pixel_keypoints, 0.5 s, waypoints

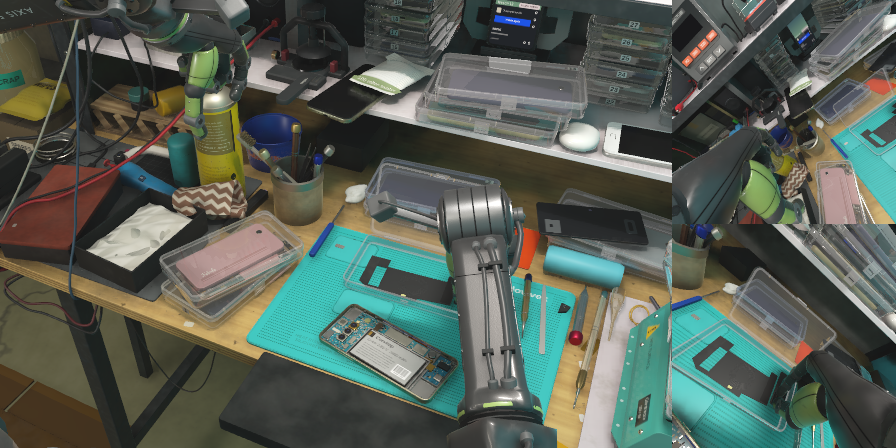R 160 82 882, 0 77 64, 38 -59 71, 0, tips 16 38 123, 17 55 125, 7 45 63, -10 43 56, -22 42 50. L -134 -130 813, 0 78 63, -41 57 -71, 42, tips 15 -5 123, 15 -81 115, 6 -43 75, -10 -40 66, -21 -39 60. Camera 642, 0 -78 -63

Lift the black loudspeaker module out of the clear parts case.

R640459479625584479630565483t501509497i501490496m500500500r500500500l500500500 L366184489375346503397319483t501484485i502513491m500500500r500500499l500500499
